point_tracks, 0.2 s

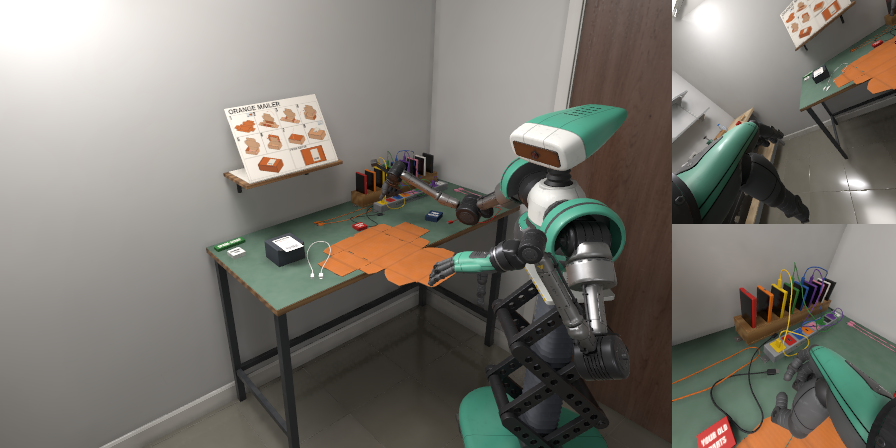R 204 -113 2118, -35 77 53, 40 -39 83, 8, tips 17 30 106, 18 64 108, 6 43 74, -10 40 66, -22 39 60. L 294 156 1151, -19 82 54, 83 43 -36, 96, tips 15 12 123, 21 -106 124, 4 -106 125, -13 -107 122, -28 -104 102. Base. Camera 1763, -4 -91 -42
0: (392.4, 175.1, 2.054)
1: (380.2, 198.6, 2.106)
2: (382.2, 196.4, 2.129)
3: (0.017, 0.030, 0.106)
4: (0.018, 0.064, 0.108)
5: (0.006, 0.043, 0.074)
6: (-0.010, 0.040, 0.066)
7: (-0.022, 0.039, 0.060)
10: (474.5, 248.2, 1.086)
11: (479.9, 299.5, 1.130)
12: (435.4, 276.5, 1.172)
13: (0.015, 0.012, 0.123)
14: (0.021, -0.106, 0.124)
15: (0.004, -0.106, 0.125)
16: (-0.013, -0.107, 0.122)
17: (-0.028, -0.104, 0.102)
base: (0.000, 0.000, 0.000)

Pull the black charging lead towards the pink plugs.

0: (392.1, 178.8, 2.067)
1: (380.3, 202.2, 2.119)
2: (382.3, 200.0, 2.142)
3: (0.017, 0.030, 0.107)
4: (0.017, 0.063, 0.108)
5: (0.006, 0.043, 0.073)
7: (-0.021, 0.039, 0.060)
10: (474.6, 248.2, 1.086)
11: (479.9, 299.5, 1.130)
12: (435.4, 276.5, 1.172)
